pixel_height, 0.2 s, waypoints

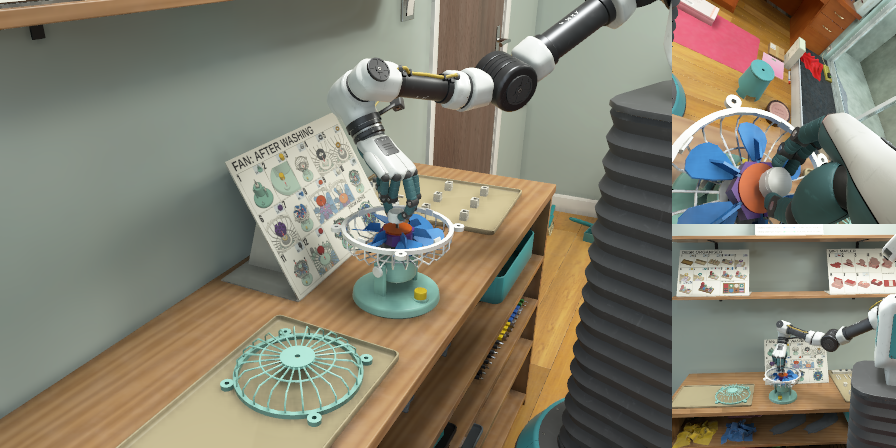R 101 441 1045, 0 100 0, 65 0 -76, 24, tips 15 29 124, 24 67 125, 6 67 125, -10 43 56, -22 42 51. Base. Camera 627, -1 41 91, 100 2 0

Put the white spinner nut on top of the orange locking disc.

R395208185500500500485t501516495i499493498m500492497r500500500l500500500 B500500500
